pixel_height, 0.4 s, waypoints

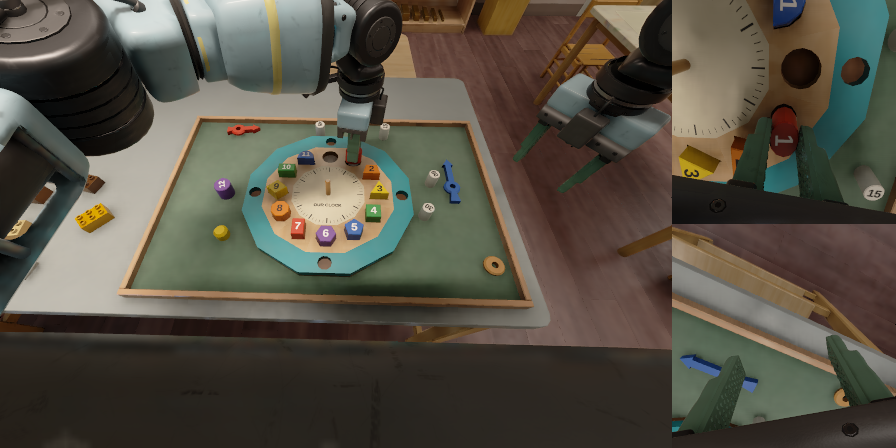R 335 312 284, 1 100 1, 60 0 -80, 70. L 36 363 377, 0 100 0, 22 0 98, 22. Base. Head 1 60. Camera 422, 0 87 50, 100 0 0

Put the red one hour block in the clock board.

R543167109 L353155044500500500494 B500500500
